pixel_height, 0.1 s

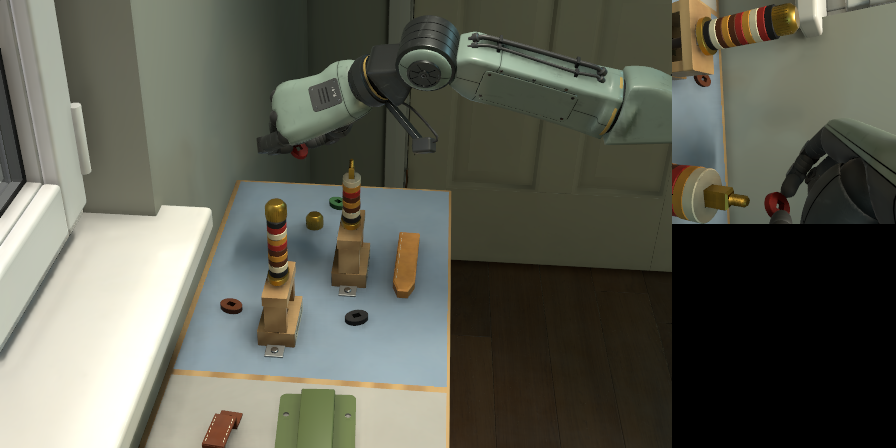R -57 644 1200, -24 71 67, -94 0 -33, 8, tips 22 36 129, 24 72 131, 8 54 76, -13 51 68. Camera 813, 0 54 84, 100 0 0

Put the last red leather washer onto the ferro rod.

R324135182490526497492t501510496i501491496m500500500r500499501
